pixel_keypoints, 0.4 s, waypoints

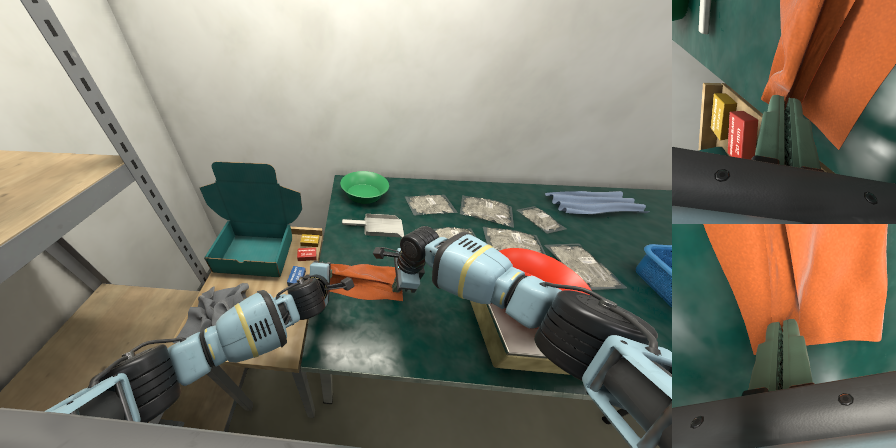R 183 191 737, -9 69 72, 7 -72 69, 2. L -24 154 755, 20 -7 98, -5 100 8, 2. Base. Head 5 42. Camera 657, 0 -74 -67

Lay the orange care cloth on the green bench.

R571559501559601494559585508 L481591500491582501491564499
